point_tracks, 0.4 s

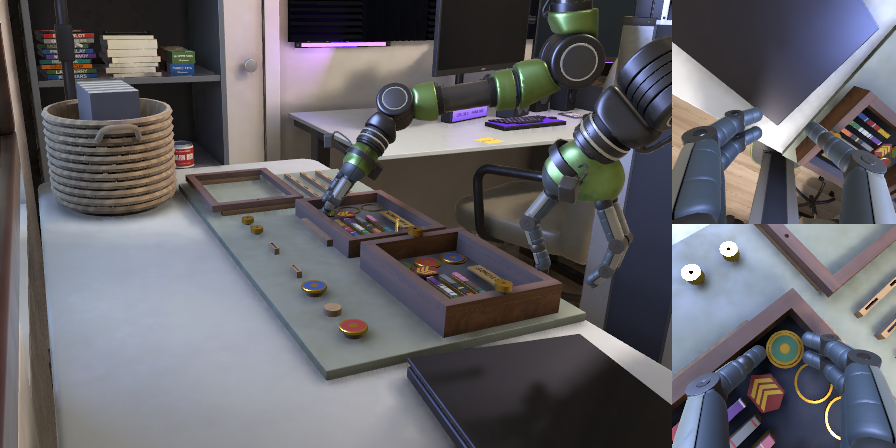R -14 -40 1341, -51 72 47, 22 -43 88, 39, tips 0 -29 145, 12 28 147, -12 28 147. L 284 50 803, -1 94 33, -81 -21 55, 47, tips 0 32 145, 12 -32 147, -12 -32 147. Base. Camera 1196, 2 -94 -33
0: (359.7, 158.6, 1.284)
1: (325.0, 209.5, 1.315)
2: (331.6, 197.8, 1.367)
3: (0.000, -0.029, 0.145)
4: (0.012, 0.028, 0.147)
5: (-0.012, 0.028, 0.147)
10: (582.6, 168.1, 0.763)
11: (541.9, 257.3, 0.821)
12: (597.0, 270.6, 0.784)
13: (0.000, 0.032, 0.145)
14: (0.012, -0.032, 0.147)
15: (-0.012, -0.032, 0.147)
base: (0.000, 0.000, 0.000)

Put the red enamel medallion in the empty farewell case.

0: (359.5, 152.7, 1.280)
1: (324.6, 204.1, 1.310)
2: (331.4, 192.3, 1.363)
5: (-0.012, 0.028, 0.146)
10: (582.6, 168.0, 0.763)
11: (541.8, 257.2, 0.821)
12: (597.1, 270.6, 0.784)
13: (0.000, 0.033, 0.145)
